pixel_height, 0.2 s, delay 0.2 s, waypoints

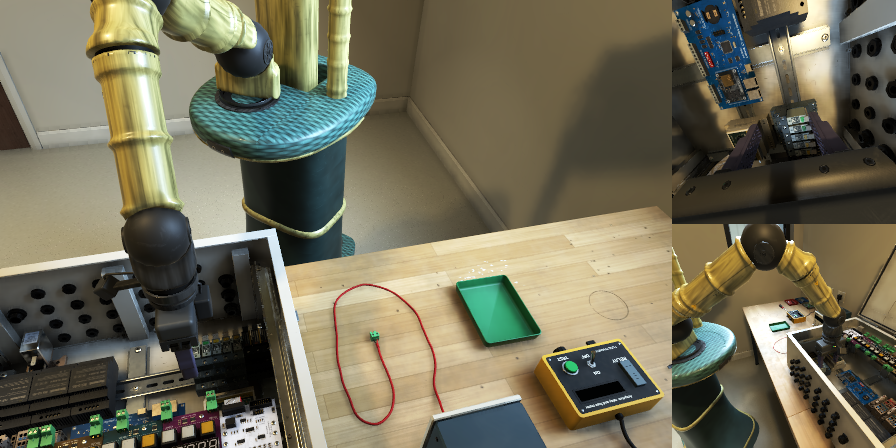R -198 632 404, 1 100 -6, -25 6 97, 67. Camera 746, 2 68 73, 100 -3 0

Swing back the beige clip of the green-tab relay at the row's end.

R190353096499501500500
